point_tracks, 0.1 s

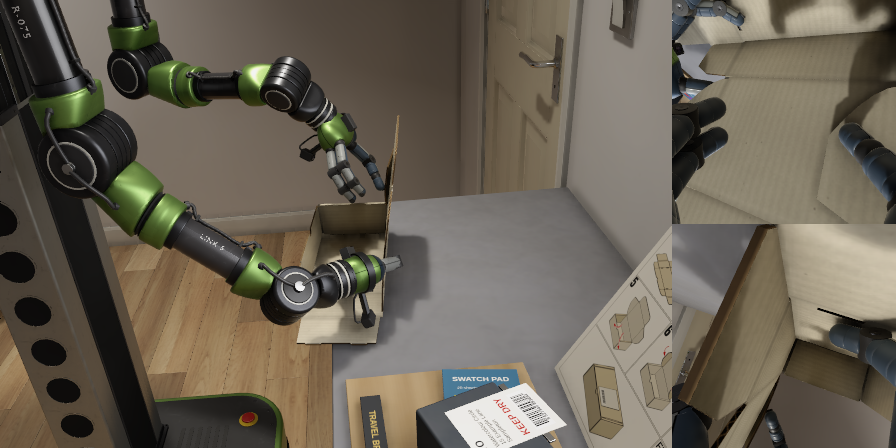R 75 81 1115, 37 0 93, -87 36 34, 68, tips 0 -20 147, 12 39 145, -12 90 139. L 57 -68 1161, 49 87 -8, 49 -20 85, 80, tips 0 49 146, 12 -48 147, -12 -48 146. Base. Camera 1423, -9 -88 -47
0: (354.2, 274.1, 1.004)
1: (399.8, 260.5, 1.100)
2: (355.5, 277.3, 1.130)
3: (0.000, -0.020, 0.147)
4: (0.012, 0.039, 0.145)
5: (-0.012, 0.090, 0.139)
10: (333.6, 130.4, 1.171)
11: (377.7, 182.1, 1.203)
12: (353.2, 190.4, 1.119)
13: (0.000, 0.049, 0.146)
14: (0.012, -0.048, 0.147)
15: (-0.012, -0.048, 0.146)
base: (0.000, 0.000, 0.000)

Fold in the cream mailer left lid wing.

0: (351.6, 276.5, 1.007)
1: (398.9, 261.8, 1.102)
2: (353.4, 281.1, 1.134)
3: (0.000, -0.020, 0.146)
4: (0.012, 0.042, 0.146)
5: (-0.012, 0.098, 0.134)
10: (319.6, 131.2, 1.180)
11: (361.1, 183.4, 1.203)
12: (341.4, 189.8, 1.138)
13: (0.000, 0.037, 0.145)
14: (0.012, -0.036, 0.147)
15: (-0.012, -0.035, 0.146)
